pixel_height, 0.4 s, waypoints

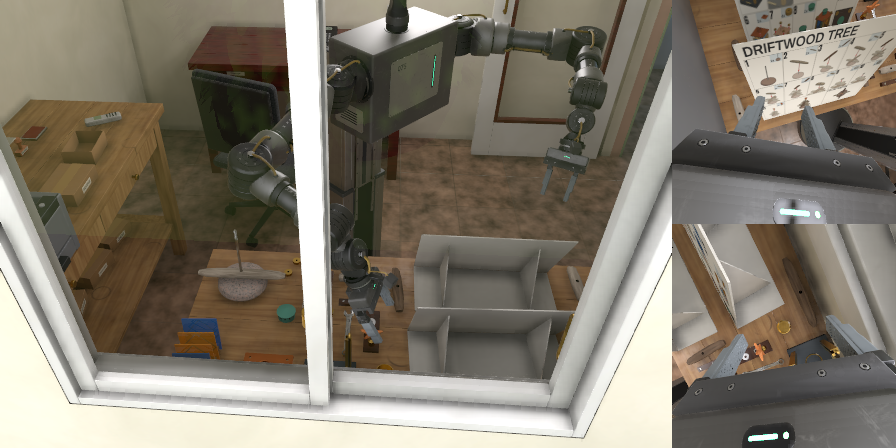R 100 1072 938, 41 90 -12, -30 1 -96, 110. L 605 999 1332, -28 84 -47, -86 0 52, 52. Base. Camera 1323, -1 64 77, 100 1 0

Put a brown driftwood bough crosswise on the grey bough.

R390318254500491503500 L554193325 B500500500
